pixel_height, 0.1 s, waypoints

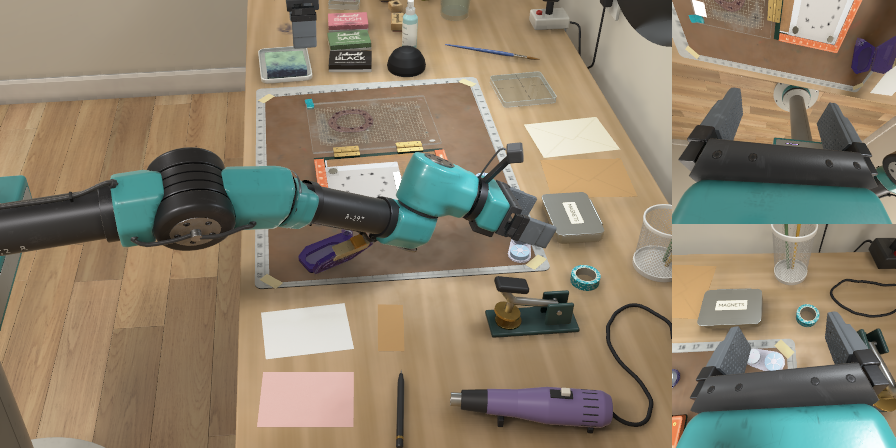R 296 880 1101, 91 42 1, 9 -19 -98, 94. L -73 671 1380, 0 100 0, 10 0 -100, 94. Camera 972, -2 62 78, 100 2 0

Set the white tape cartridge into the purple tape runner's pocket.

R533234080502500500500 L302025301
